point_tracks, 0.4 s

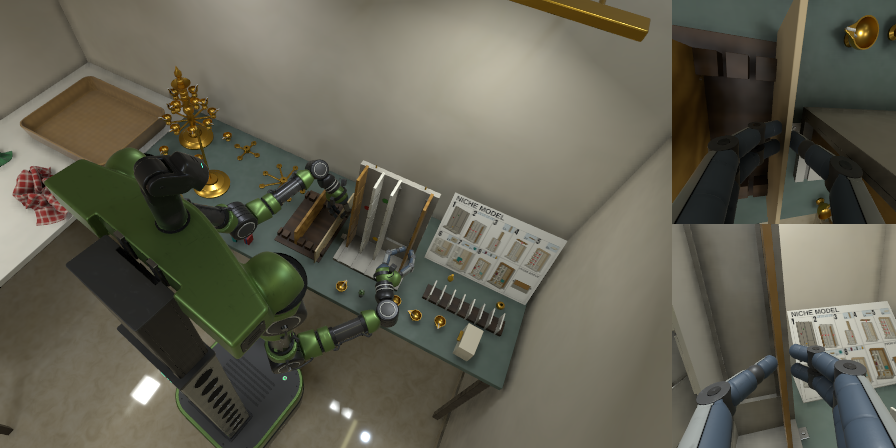R 243 100 1465, 61 -66 44, 79 53 -30, 13, tips 0 -16 145, 12 14 147, -12 14 146. L 16 -38 1697, 11 63 77, 88 30 -37, 3, tips 0 10 146, 12 -10 147, -12 -10 147. Base. Camera 2276, 6 -56 -83
0: (385.9, 276.6, 1.412)
1: (401.0, 249.1, 1.470)
2: (409.0, 254.3, 1.460)
3: (0.000, -0.016, 0.145)
4: (0.012, 0.014, 0.147)
5: (-0.012, 0.014, 0.146)
10: (335.7, 193.1, 1.604)
11: (341.4, 214.3, 1.692)
12: (336.3, 212.6, 1.701)
13: (0.000, 0.010, 0.146)
14: (0.012, -0.010, 0.147)
15: (-0.012, -0.010, 0.147)
base: (0.000, 0.000, 0.000)

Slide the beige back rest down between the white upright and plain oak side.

4: (0.012, 0.015, 0.147)
5: (-0.012, 0.015, 0.147)
10: (337.0, 192.6, 1.597)
11: (341.1, 213.4, 1.688)
12: (336.7, 211.8, 1.695)
13: (0.000, -0.013, 0.133)
14: (0.012, 0.007, 0.138)
15: (-0.012, 0.007, 0.139)
